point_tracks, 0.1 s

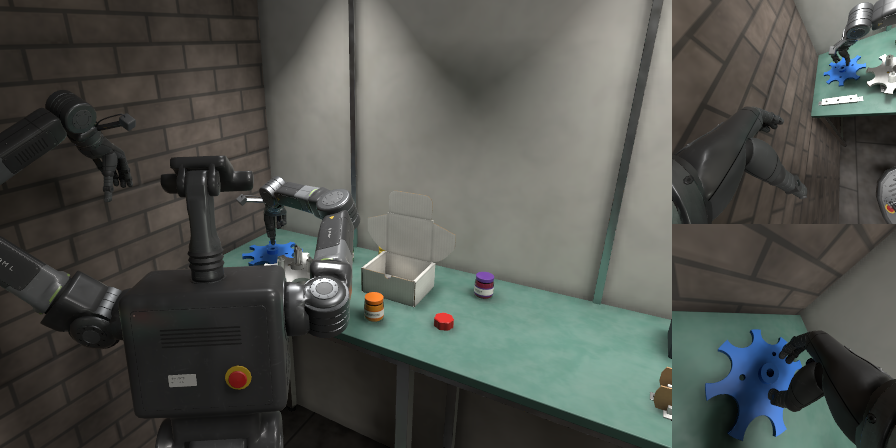R -218 45 1588, 3 93 36, -19 -35 92, 50, tips 16 14 124, 23 79 125, 7 79 126, -10 40 66, -21 40 59. L -518 -83 1107, 3 93 36, 5 36 -93, 96, tips 15 12 123, 21 -106 124, 4 -106 125, -13 -107 122, -28 -104 102. Base. Camera 687, -3 -93 -36
0: (268.2, 202.8, 1.545)
1: (271.8, 240.1, 1.556)
2: (270.4, 232.4, 1.621)
3: (0.016, 0.014, 0.124)
4: (0.023, 0.079, 0.125)
5: (0.007, 0.079, 0.126)
6: (-0.010, 0.040, 0.066)
7: (-0.021, 0.040, 0.059)
10: (106.7, 137.9, 1.064)
11: (107.1, 195.7, 1.053)
12: (126.1, 181.5, 1.161)
13: (0.015, 0.012, 0.123)
14: (0.021, -0.106, 0.124)
15: (0.004, -0.106, 0.125)
16: (-0.013, -0.107, 0.122)
17: (-0.028, -0.104, 0.102)
base: (0.000, 0.000, 0.000)

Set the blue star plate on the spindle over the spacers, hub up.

0: (268.3, 205.0, 1.556)
1: (271.8, 242.0, 1.567)
2: (270.7, 234.2, 1.632)
3: (0.016, 0.015, 0.124)
4: (0.023, 0.080, 0.125)
7: (-0.022, 0.040, 0.058)
10: (106.7, 137.9, 1.063)
11: (107.1, 195.8, 1.053)
12: (126.1, 181.5, 1.161)
